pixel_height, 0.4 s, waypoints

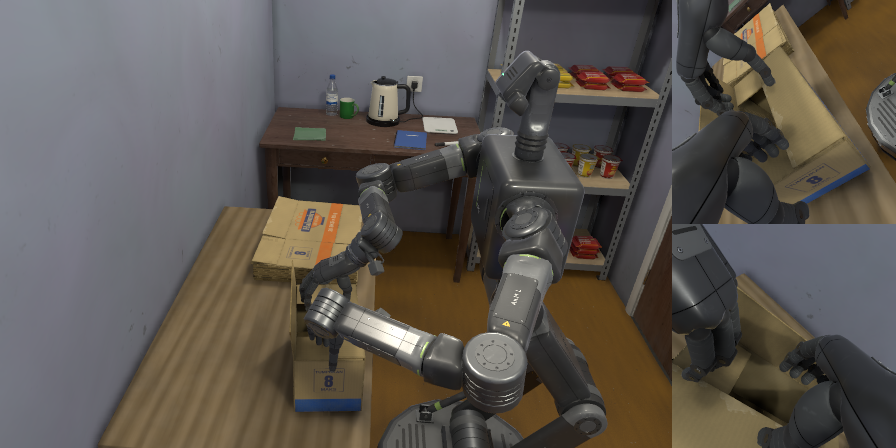R 1 817 1021, -7 100 -1, -100 -7 -4, 66, tips 15 7 125, 21 88 126, 4 89 126, -13 87 121, -27 91 108. L 16 844 890, 0 100 -1, 5 -1 -100, 60, tips 15 -9 124, 21 -85 125, 4 -84 125, -12 -85 122, -27 -86 109. Base. Camera 1042, 1 51 86, 100 -3 0

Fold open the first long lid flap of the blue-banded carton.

R328310205502499464485t500508500i499495500m500496500r500497500l499495501 L318368174517500501501t500500500m500500500r500500500 B500500500
